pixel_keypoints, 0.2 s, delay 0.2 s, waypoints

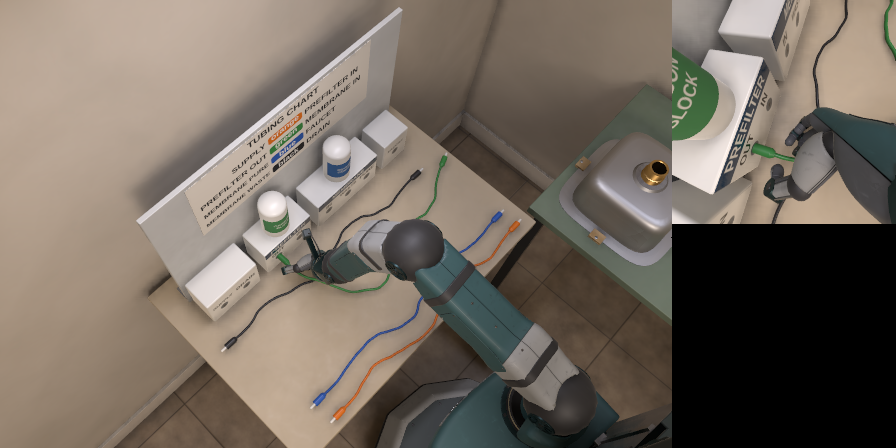R -109 104 1560, -82 24 52, 49 -16 85, 21, tips 17 22 107, 17 71 107, 6 44 73. Camera 2287, 1 -42 -91

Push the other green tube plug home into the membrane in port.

R513541467468563470474556466t500501499i500499500m500500500
